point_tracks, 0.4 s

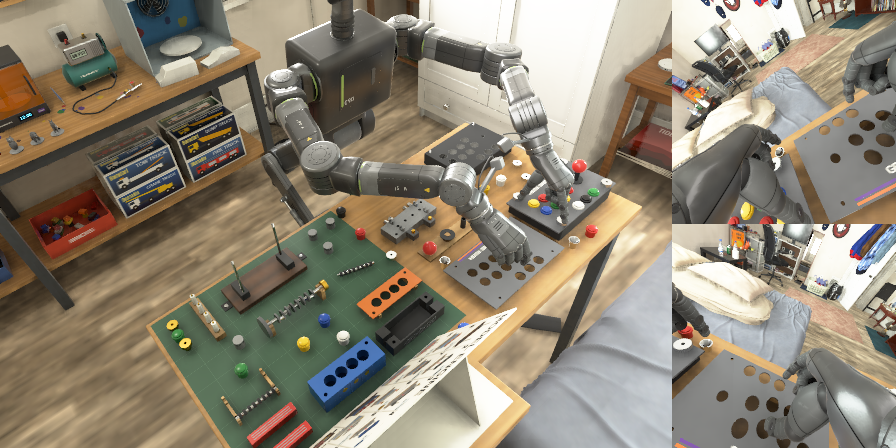R 387 63 1093, 32 53 79, 63 50 -59, 39, tips 15 10 125, 15 83 126, 6 44 74, -10 40 66, -21 39 59. L 491 -39 1162, 2 75 66, -64 -50 59, 72, tips 15 12 123, 15 -105 124, 6 -44 74, -10 -40 67, -22 -39 59. Base. Camera 1735, -10 -70 -70
0: (505.9, 223.1, 0.999)
1: (497.4, 244.5, 1.110)
2: (519.6, 258.5, 1.076)
3: (0.015, 0.010, 0.125)
4: (0.015, 0.083, 0.126)
5: (0.006, 0.044, 0.074)
6: (-0.010, 0.040, 0.066)
7: (-0.021, 0.039, 0.059)
10: (555.8, 164.4, 1.083)
11: (525.2, 197.5, 1.189)
12: (559.5, 215.9, 1.135)
13: (0.015, 0.012, 0.123)
14: (0.015, -0.105, 0.124)
15: (0.006, -0.044, 0.074)
16: (-0.010, -0.040, 0.067)
17: (-0.022, -0.039, 0.059)
base: (0.000, 0.000, 0.000)

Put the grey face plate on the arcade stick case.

0: (505.2, 226.1, 1.004)
1: (497.1, 247.1, 1.116)
2: (518.9, 261.2, 1.081)
3: (0.015, 0.010, 0.124)
4: (0.015, 0.084, 0.126)
5: (0.006, 0.043, 0.074)
10: (555.8, 164.4, 1.084)
11: (525.3, 197.6, 1.190)
12: (559.5, 215.9, 1.135)
14: (0.015, -0.106, 0.124)
17: (-0.021, -0.039, 0.059)
